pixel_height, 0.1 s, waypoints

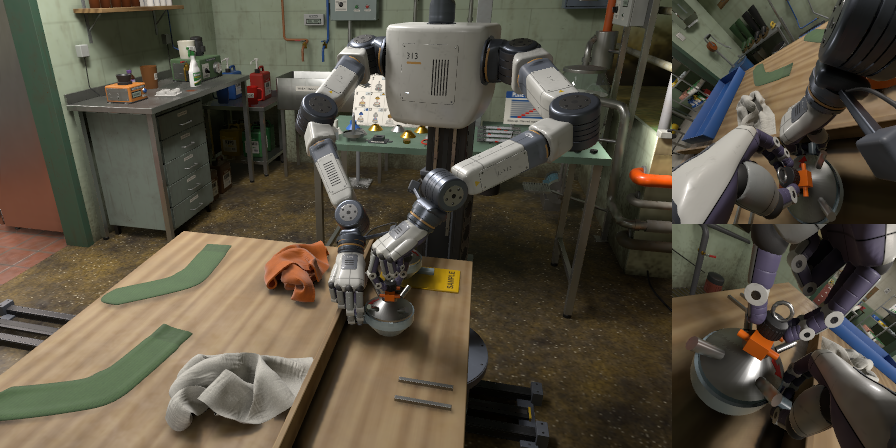R 35 639 929, 3 98 -18, -14 -18 -97, 13, tips 15 32 124, 23 60 125, 6 60 125, -11 43 56, -22 42 51. L 103 544 918, 1 100 0, 96 -1 27, 20, tips 16 -29 124, 23 -63 125, 6 -64 125, -10 -42 57, -21 -41 51. Base. Camera 662, -1 41 91, 100 2 0

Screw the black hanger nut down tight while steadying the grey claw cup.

R355316023500500500488t500516495i499491497m499493497r500500500l501499500 L389281118501563501486t498483494i499508498m500509497r500499499l500499499 B500500500
